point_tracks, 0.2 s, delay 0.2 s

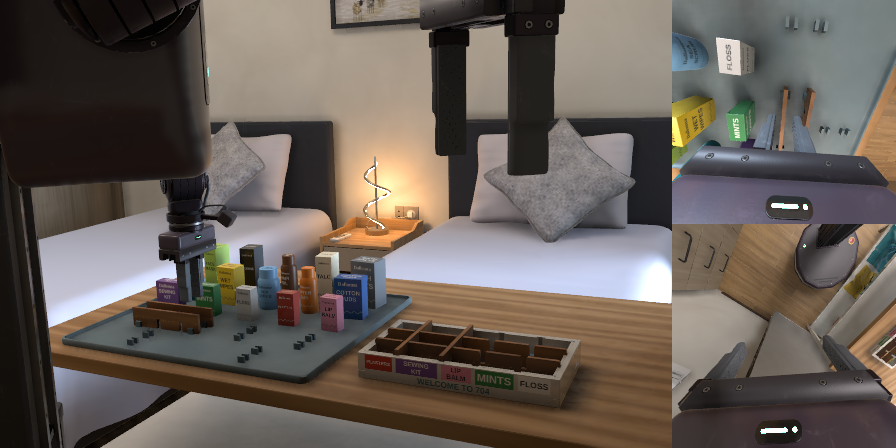R 92 -49 471, 4 98 19, -20 -18 96, 110. L -267 127 1407, 4 98 19, -45 19 -87, 24. Base. Camera 448, -4 -98 -19
0: (483.7, -60.1, 0.449)
1: (530.8, 152.7, 0.409)
2: (447.5, 136.3, 0.534)
10: (185.8, 228.4, 1.384)
11: (183.3, 295.0, 1.388)
12: (197.9, 288.7, 1.427)
base: (0.000, 0.000, 0.000)

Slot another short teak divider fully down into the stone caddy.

0: (484.0, -60.0, 0.449)
1: (531.0, 152.7, 0.409)
2: (447.8, 136.2, 0.534)
10: (187.2, 244.7, 1.392)
11: (184.7, 311.1, 1.395)
12: (199.4, 304.5, 1.433)
